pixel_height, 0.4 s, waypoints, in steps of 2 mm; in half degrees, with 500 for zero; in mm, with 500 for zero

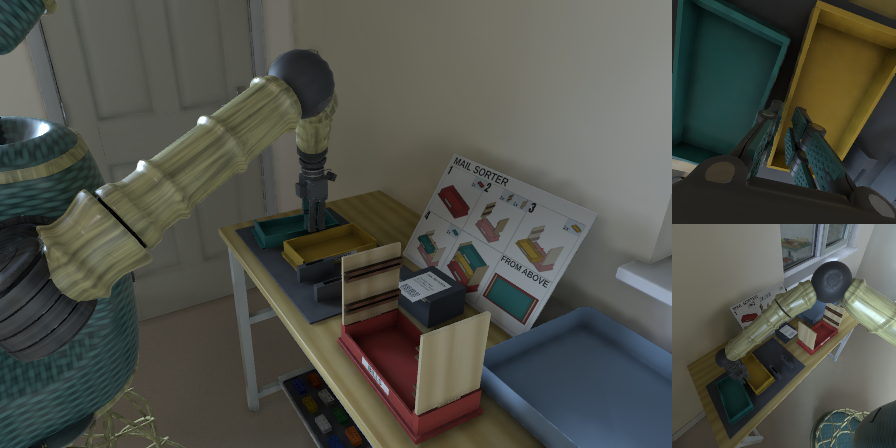R -70 644 1284, 0 100 0, 48 0 -88, 15. Camera 1522, -1 45 89, 100 1 0

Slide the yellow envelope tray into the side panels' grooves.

R315235417500498499500
